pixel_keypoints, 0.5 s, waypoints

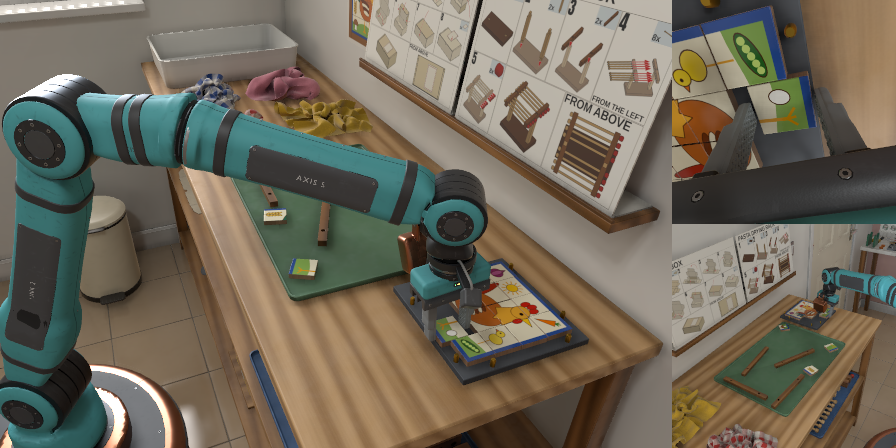R 177 161 881, 7 82 57, -93 27 -26, 52. Camera 646, 0 -84 -55

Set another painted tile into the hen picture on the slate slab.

R615559501638631501599656505
